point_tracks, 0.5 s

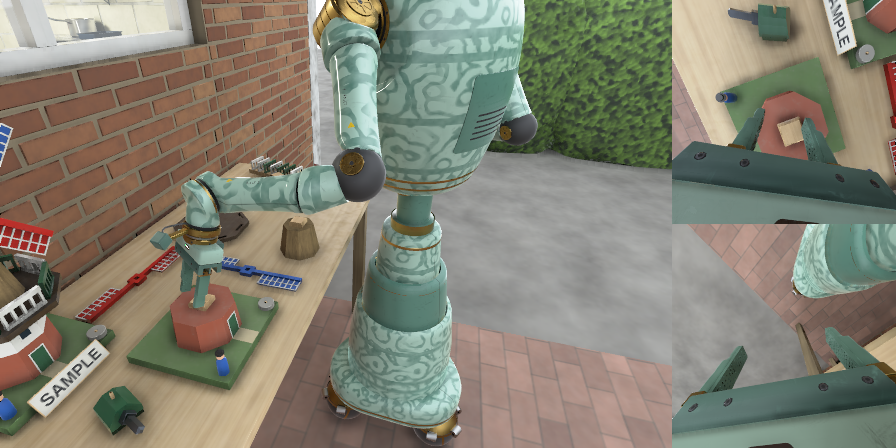R 370 -212 1352, 1 86 51, -74 35 -58, 110. L -291 140 770, -24 92 30, -66 -38 64, 52. Base. Camera 1402, -1 -86 -51
0: (443.5, 130.3, 1.292)
1: (449.2, 158.9, 1.390)
2: (428.0, 168.3, 1.315)
10: (199.2, 238.2, 0.733)
11: (184.2, 283.5, 0.793)
12: (199.1, 301.3, 0.746)
base: (0.000, 0.000, 0.000)

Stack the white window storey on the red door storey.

0: (443.5, 130.4, 1.292)
1: (449.2, 159.0, 1.390)
2: (428.0, 168.3, 1.315)
10: (176.4, 212.7, 0.815)
11: (165.8, 252.6, 0.887)
12: (180.1, 271.7, 0.826)
